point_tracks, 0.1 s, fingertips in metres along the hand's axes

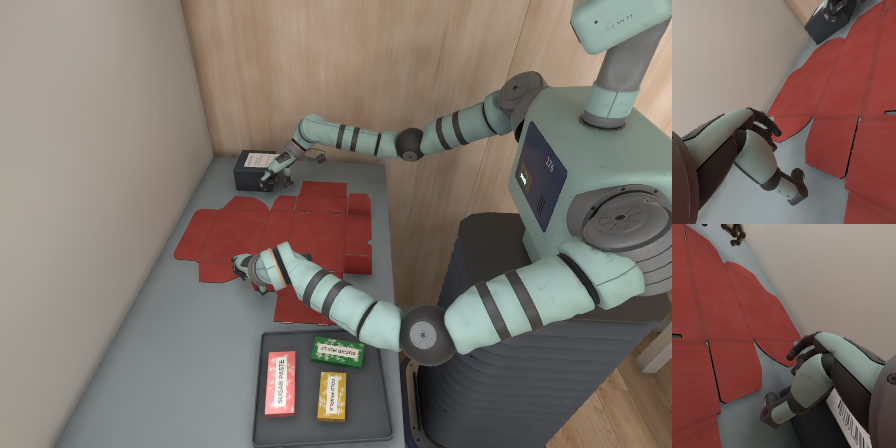R -179 -102 1167, -19 80 56, -83 17 -53, 35, tips 13 7 93, 13 72 94, 6 37 63. L -199 131 899, -18 65 74, 77 56 -31, 35, tips 13 -6 93, 13 -71 94, 5 -37 63. Base. Camera 720, 2 -75 -66
0: (278.9, 151.5, 1.100)
1: (282.6, 187.2, 1.182)
2: (265.7, 189.5, 1.152)
3 thumb: (0.013, 0.007, 0.093)
4 index: (0.013, 0.072, 0.094)
5 middle: (0.006, 0.037, 0.063)
10: (248.6, 248.8, 0.810)
11: (256.1, 288.1, 0.890)
12: (239.1, 273.3, 0.907)
13 thumb: (0.013, -0.006, 0.093)
14 index: (0.013, -0.071, 0.094)
15 middle: (0.005, -0.037, 0.063)
base: (0.000, 0.000, 0.000)

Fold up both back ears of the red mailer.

0: (278.9, 151.5, 1.099)
1: (282.7, 187.2, 1.181)
2: (265.6, 189.6, 1.152)
3 thumb: (0.014, 0.006, 0.093)
4 index: (0.013, 0.071, 0.094)
10: (248.5, 248.6, 0.811)
11: (256.0, 288.0, 0.891)
12: (239.0, 273.1, 0.908)
15 middle: (0.005, -0.037, 0.062)
